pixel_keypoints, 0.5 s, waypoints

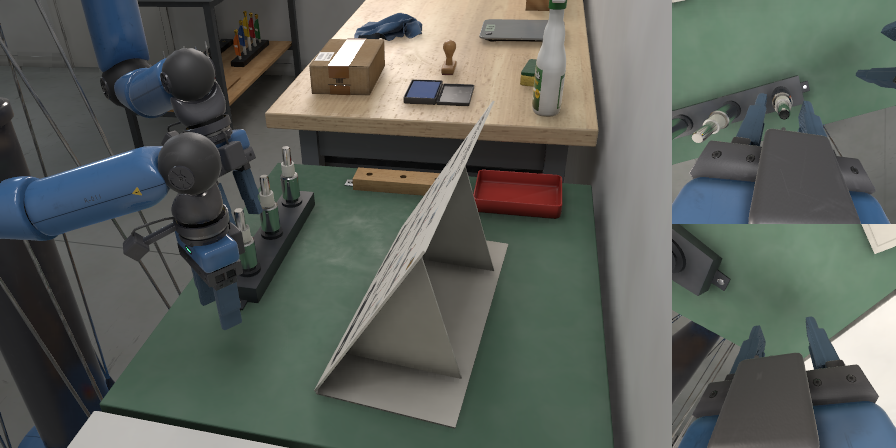R -162 114 915, 7 84 54, 57 41 -71, 56. L -150 -16 1026, 29 90 34, -66 44 -61, 45. Base. Camera 669, -7 -84 -54

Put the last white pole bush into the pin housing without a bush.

L398314538406434535439406539 B500500500
